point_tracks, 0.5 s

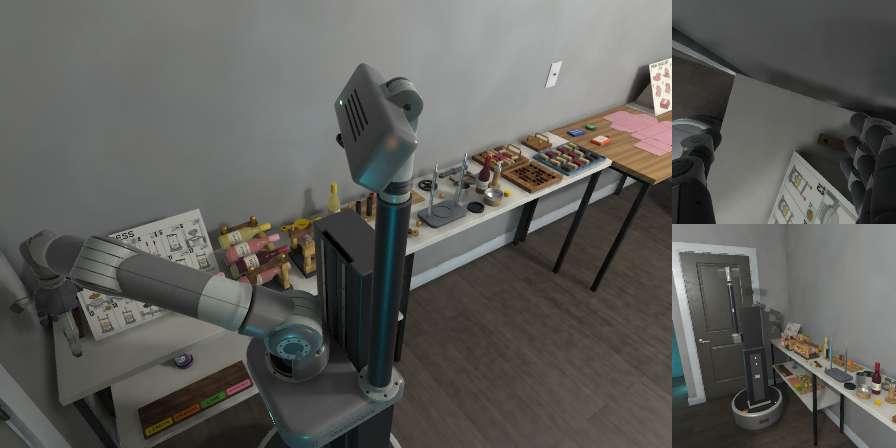R -769 305 1219, -12 86 49, -71 -42 56, 149, tips 0 -87 176, 30 85 178, 0 85 178, -30 85 178. Base. Camera 1906, -1 -79 -62
0: (55.9, 297.6, 1.160)
1: (75.4, 347.6, 1.171)
2: (54.2, 314.4, 1.266)
3: (0.000, -0.087, 0.176)
4: (0.030, 0.085, 0.178)
5: (0.000, 0.085, 0.178)
6: (-0.030, 0.085, 0.178)
base: (0.000, 0.000, 0.000)

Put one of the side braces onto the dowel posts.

0: (63.7, 309.1, 1.190)
1: (82.2, 357.9, 1.202)
2: (60.9, 324.3, 1.297)
